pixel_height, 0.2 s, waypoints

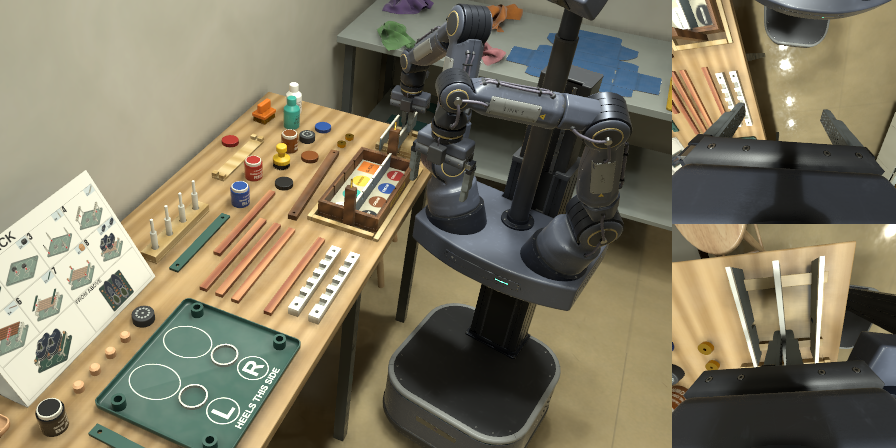R 272 1100 1847, 0 100 1, 91 0 -42, 5. L 261 854 1203, 0 100 0, 81 0 -59, 110. Base. Camera 1175, 3 63 78, 100 -5 0

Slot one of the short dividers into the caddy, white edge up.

R413123101499500500495 L438183321500500500500 B500500500
